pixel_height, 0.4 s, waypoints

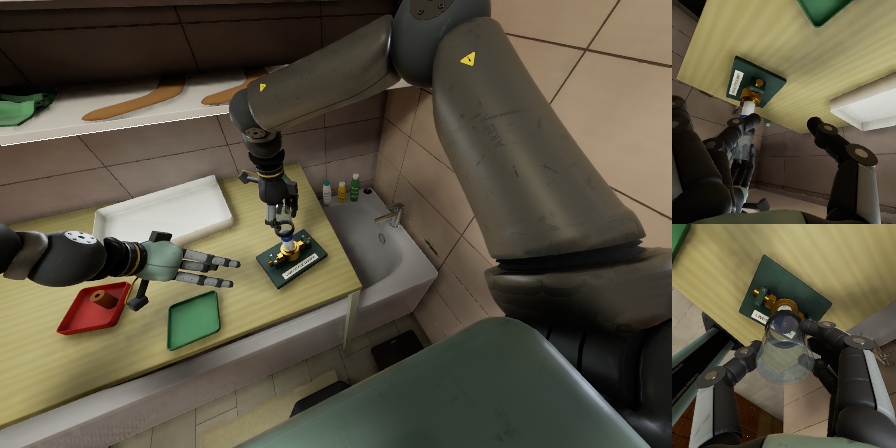R -150 457 431, -1 100 0, 24 0 97, 47, tips 0 -32 145, 23 26 145, 0 33 146, -23 24 145. L -322 458 295, 23 82 52, -92 1 39, 54, tips 0 37 144, 23 -102 129, 0 -35 146, -23 -102 129. Base. Camera 663, 0 75 67, 100 0 0

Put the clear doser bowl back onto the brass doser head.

R284224175500500499486t500515497i500495499m500485496r500498499 L200258205500500500501i500501500m500500500r500501500 B500500500
